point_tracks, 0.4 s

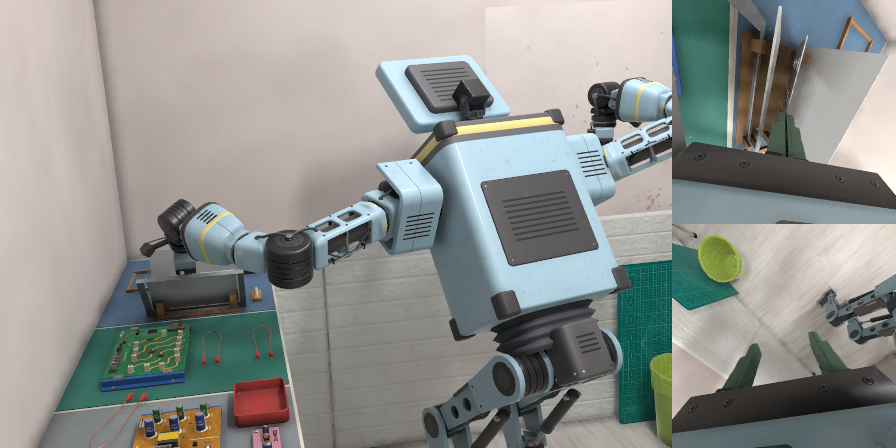R 761 -158 2052, 6 97 24, -33 24 -91, 67. L -361 122 1777, -4 64 77, -15 -77 63, 0. Base. Camera 1411, -6 -97 -24
0: (603.3, 125.4, 2.023)
1: (602.1, 165.0, 2.091)
2: (602.2, 170.3, 2.012)
10: (182.5, 242.5, 1.685)
11: (188.5, 269.1, 1.784)
12: (188.7, 275.8, 1.771)
base: (0.000, 0.000, 0.000)

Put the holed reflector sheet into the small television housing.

10: (181.9, 239.5, 1.669)
11: (187.8, 265.3, 1.770)
12: (188.0, 272.2, 1.757)
